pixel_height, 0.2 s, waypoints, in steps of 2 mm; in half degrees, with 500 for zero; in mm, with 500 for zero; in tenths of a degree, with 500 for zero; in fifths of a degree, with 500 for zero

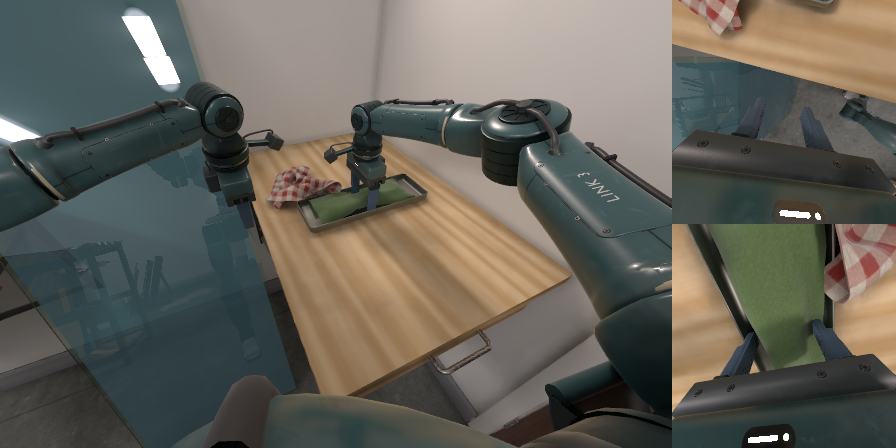R 71 410 556, 1 100 0, -42 1 91, 76. L -184 335 410, -6 99 12, 41 13 -90, 49. Base. Head -16 42. Camera 1251, 0 67 74, 100 0 0

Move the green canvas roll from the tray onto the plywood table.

R362198420
